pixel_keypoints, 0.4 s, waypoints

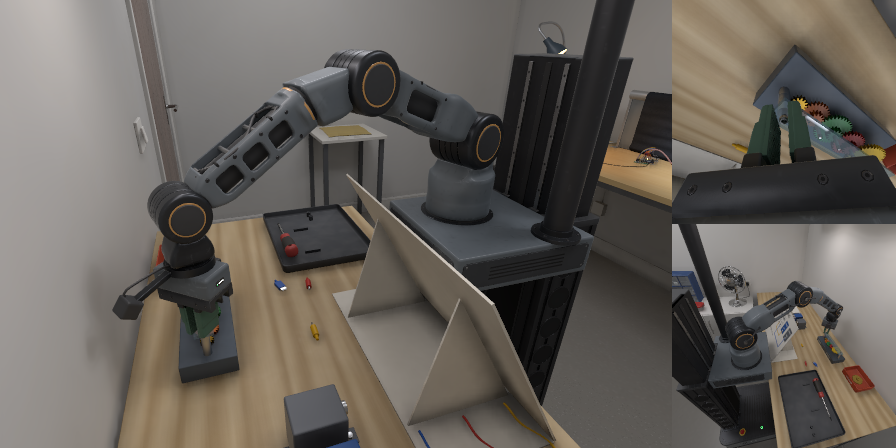R -207 153 616, 1 90 43, -93 -15 35, 12. Base. Camera 498, -1 -90 -43

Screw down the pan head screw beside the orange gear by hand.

R354545502380638527352653476 B500500500
